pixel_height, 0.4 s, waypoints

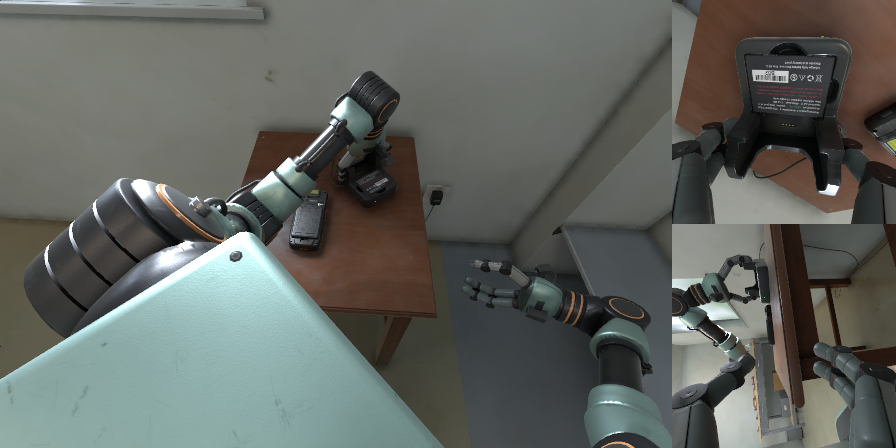R 282 585 305, -86 18 48, 15 98 -9, 66, tips 0 -42 145, 12 40 147, -12 40 147. L 63 541 589, -1 95 31, -84 16 -53, 98, tips 0 60 146, 12 -56 147, -12 -56 147. Camera 601, 0 80 60, 100 0 0

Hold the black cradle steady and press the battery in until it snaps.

R473275017501499499501t500500500i500500500m500500500 L348145060500461500485t500469499i500525500m500523501
